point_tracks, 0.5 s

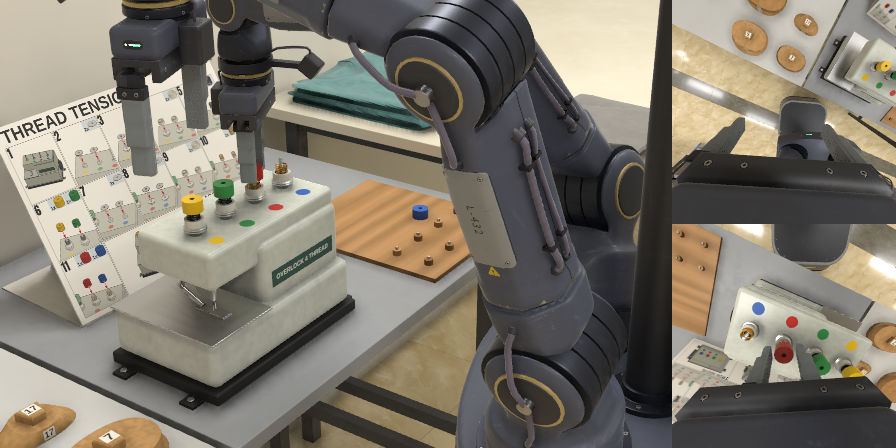R -110 -75 1473, 3 90 44, -17 43 -89, 34. L -154 -81 1051, 3 90 43, 28 -43 86, 110. Base. Camera 808, -3 -90 -43
0: (245.8, 79.1, 1.421)
1: (256.3, 158.5, 1.497)
2: (246.8, 174.4, 1.449)
10: (157.8, 11.3, 0.999)
11: (197.8, 113.3, 1.107)
12: (141.1, 163.2, 0.995)
base: (0.000, 0.000, 0.000)

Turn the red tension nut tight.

0: (246.0, 78.9, 1.421)
1: (250.6, 158.4, 1.497)
2: (253.3, 174.0, 1.449)
10: (158.1, 11.1, 0.999)
11: (197.9, 113.2, 1.107)
12: (141.2, 163.0, 0.995)
